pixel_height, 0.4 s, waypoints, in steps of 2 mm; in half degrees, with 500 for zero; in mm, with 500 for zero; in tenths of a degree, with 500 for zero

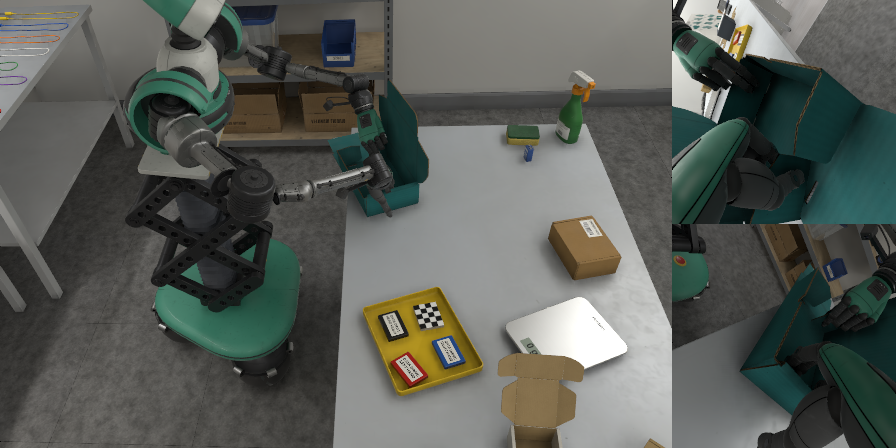R 65 1116 1223, 32 95 1, -28 8 96, 69, tips 15 5 125, 24 89 125, 6 89 125, -10 40 66, -22 39 60. L 57 1133 1462, 36 93 0, 2 0 100, 0, tips 26 -42 123, 17 -49 124, 6 -45 61, -10 -43 56, -22 -42 50. Base. Camera 1917, -4 70 72, 100 6 0

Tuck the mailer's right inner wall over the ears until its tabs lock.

R384202399500500500481t501518498i499490500m500490499r500500498l501500498 L375159382500500502500t495465480i508532478m500501501r500501500l500500500 B500500500
